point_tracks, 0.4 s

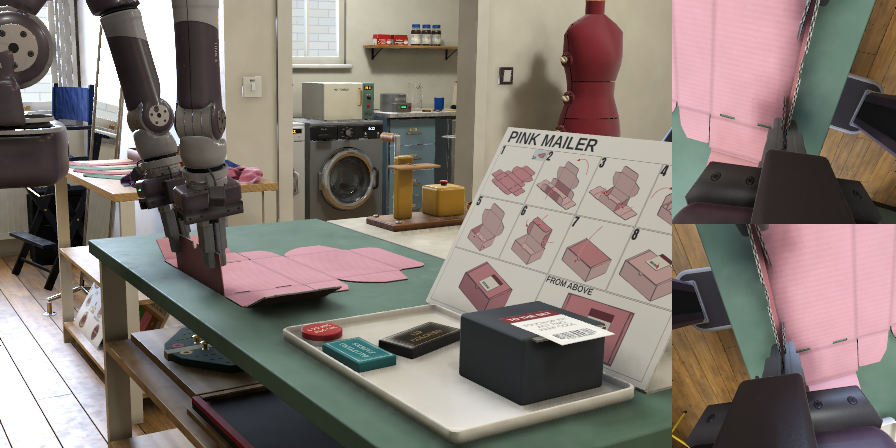R -193 54 1367, 5 93 36, 88 -21 43, 8. L -271 35 1501, 21 97 12, -84 24 -48, 8. Base. Camera 357, 0 -98 -18
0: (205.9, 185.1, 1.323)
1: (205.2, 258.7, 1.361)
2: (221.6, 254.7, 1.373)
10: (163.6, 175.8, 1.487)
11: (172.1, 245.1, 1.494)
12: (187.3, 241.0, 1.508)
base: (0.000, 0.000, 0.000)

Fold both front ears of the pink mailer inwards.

0: (205.5, 185.1, 1.324)
1: (205.8, 258.1, 1.363)
2: (220.1, 254.5, 1.374)
10: (164.4, 176.1, 1.485)
11: (174.9, 244.8, 1.494)
12: (185.6, 242.0, 1.504)
base: (0.000, 0.000, -0.002)
